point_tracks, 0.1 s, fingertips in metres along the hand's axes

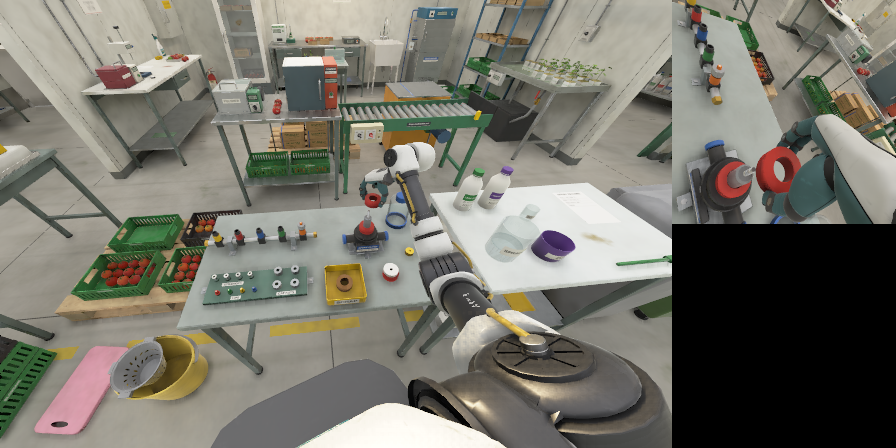R 127 -85 777, 0 69 72, -74 -49 47, 48, tips 16 14 124, 24 77 125, 6 77 125, -10 43 56, -22 42 51. Base. Head -22 46. Camera 685, 0 -69 -72
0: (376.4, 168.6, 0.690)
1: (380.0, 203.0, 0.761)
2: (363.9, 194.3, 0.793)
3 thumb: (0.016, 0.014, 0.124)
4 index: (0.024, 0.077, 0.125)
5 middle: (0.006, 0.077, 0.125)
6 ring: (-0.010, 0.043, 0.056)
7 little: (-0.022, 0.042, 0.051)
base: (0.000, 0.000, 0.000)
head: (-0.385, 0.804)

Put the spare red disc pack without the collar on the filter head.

0: (373.4, 172.3, 0.677)
1: (375.5, 206.0, 0.751)
2: (362.8, 199.1, 0.776)
3 thumb: (0.016, 0.037, 0.120)
4 index: (0.023, 0.065, 0.123)
5 middle: (0.006, 0.066, 0.122)
6 ring: (-0.010, 0.043, 0.055)
7 little: (-0.021, 0.041, 0.052)
